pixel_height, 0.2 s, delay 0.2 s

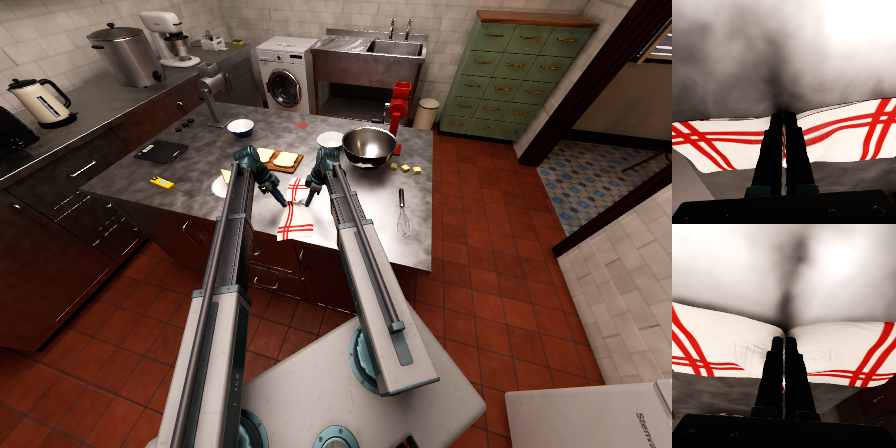R -119 677 653, -38 93 1, -2 0 -100, 2. L -216 677 653, 37 93 -3, 7 0 100, 4. Camera 696, 0 78 63, 100 0 0

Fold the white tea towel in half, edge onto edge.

R303203020500529500499 L281199019500530500501
